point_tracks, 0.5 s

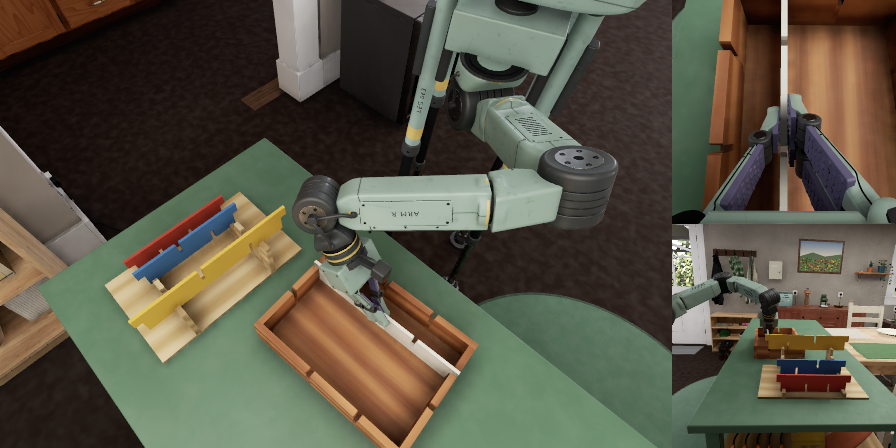R 77 159 736, 43 76 48, -65 63 -43, 5. Camera 1620, 1 -55 -84
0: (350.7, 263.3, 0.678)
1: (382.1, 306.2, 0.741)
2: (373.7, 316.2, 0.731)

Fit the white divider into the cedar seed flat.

0: (350.5, 265.7, 0.685)
1: (380.7, 309.0, 0.748)
2: (374.0, 317.0, 0.739)
